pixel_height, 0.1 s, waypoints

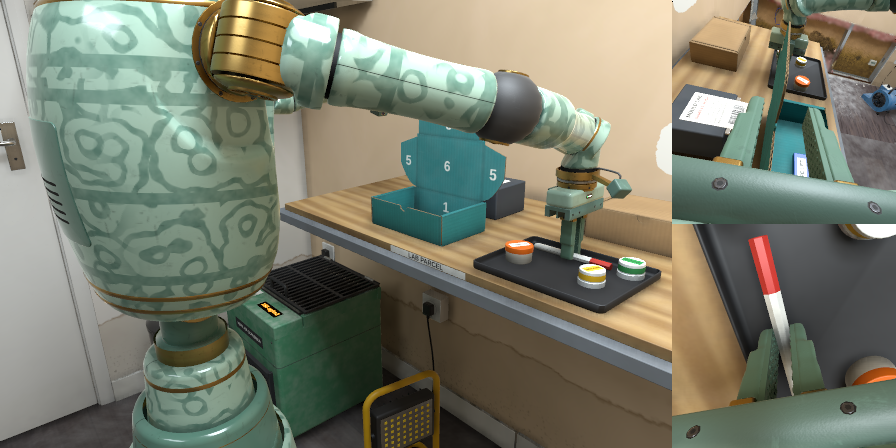R 408 358 858, 0 100 -2, -80 -1 -60, 12. L 162 128 1241, 55 27 -79, -82 -2 -58, 34. Base. Camera 396, -2 31 95, 100 5 0

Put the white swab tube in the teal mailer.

R571234068500500500497 L405108268500500501500 B500499500
